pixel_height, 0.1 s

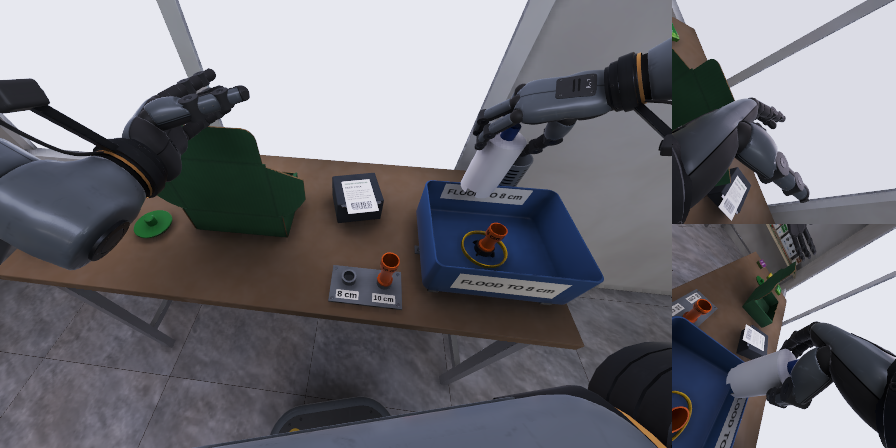R 287 272 391, -3 92 39, -96 -13 25, 56, tips 17 12 124, 27 85 125, 6 85 124, -14 42 56. L -146 163 352, 77 -14 62, 57 -26 -78, 96, tips 17 13 122, 29 -106 123, 6 -107 125, -18 -107 121. Base. Camera 570, 0 78 62, 100 0 0

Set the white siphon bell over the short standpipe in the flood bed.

R535156292499499500485t501515499i499492500m500495499r500500500 L222089406500500500500 B500500500
